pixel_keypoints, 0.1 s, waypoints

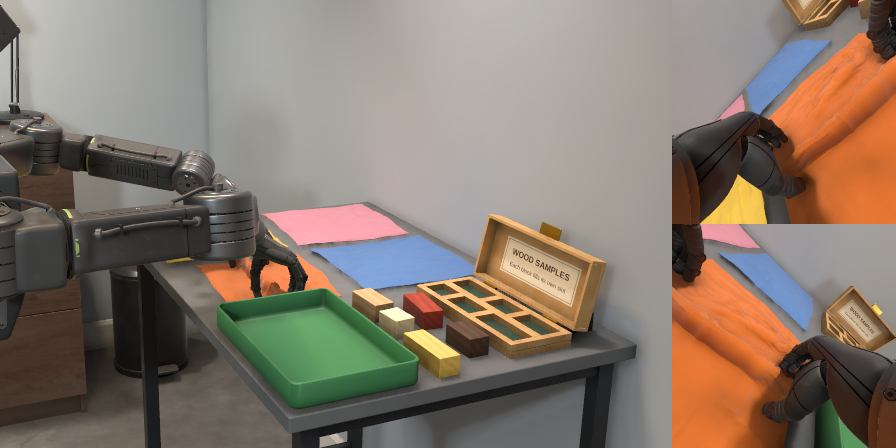R -104 120 1679, -1 96 29, 93 -10 34, 47, tips 12 7 104, 17 66 105, 3 69 105, -11 67 102, -23 68 92. L -167 69 1842, 0 95 30, -94 11 -34, 51, tips 13 -8 104, 18 -72 106, 3 -72 105, -11 -73 102, -23 -74 91. Base. Camera 1412, 2 -96 -29

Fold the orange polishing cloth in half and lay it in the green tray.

R439504501431605504449600497t502532493i500486497m500492498r500497500l500497500 L411464501394558500431550501t500505500i500500499m500500500r500501500l500501500 B500501500
